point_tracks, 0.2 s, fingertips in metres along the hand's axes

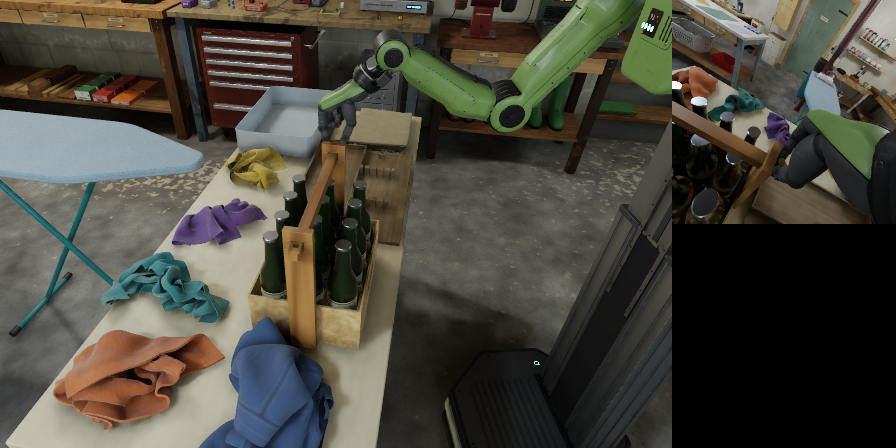R -2 -182 1007, -3 85 52, -98 -12 15, 4, tips 17 33 124, 16 59 125, 7 45 63, -10 43 55. Base. Camera 773, 1 -79 -61
0: (335.9, 85.8, 0.944)
1: (339.6, 141.2, 1.005)
2: (328.9, 140.2, 1.009)
3 thumb: (0.017, 0.033, 0.124)
4 index: (0.016, 0.059, 0.125)
5 middle: (0.007, 0.045, 0.063)
6 ring: (-0.010, 0.043, 0.055)
base: (0.000, 0.000, 0.000)

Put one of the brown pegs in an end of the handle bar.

0: (335.8, 86.2, 0.944)
1: (338.7, 141.4, 1.006)
2: (329.7, 140.5, 1.009)
3 thumb: (0.017, 0.040, 0.122)
4 index: (0.017, 0.051, 0.123)
